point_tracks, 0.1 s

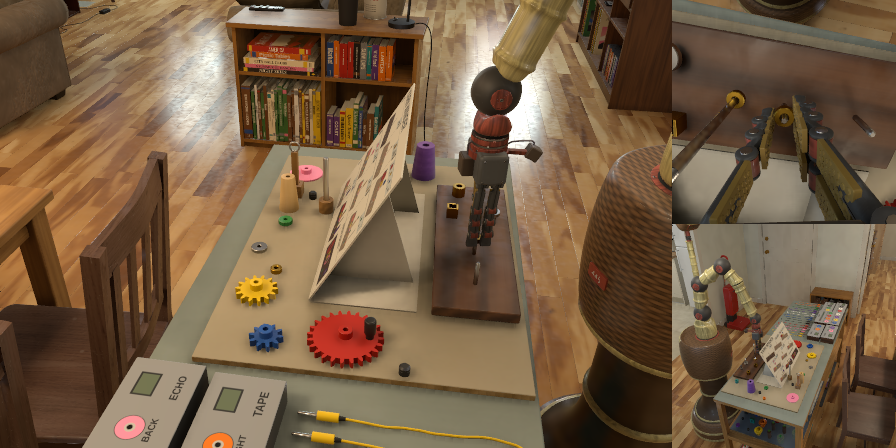R 265 15 1221, 0 85 53, 6 53 -84, 20. Base. Camera 751, 0 -85 -53
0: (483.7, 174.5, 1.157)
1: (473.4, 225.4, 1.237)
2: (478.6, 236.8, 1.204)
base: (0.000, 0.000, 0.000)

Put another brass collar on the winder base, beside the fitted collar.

0: (482.0, 186.6, 1.170)
1: (472.1, 237.0, 1.248)
2: (476.4, 247.0, 1.219)
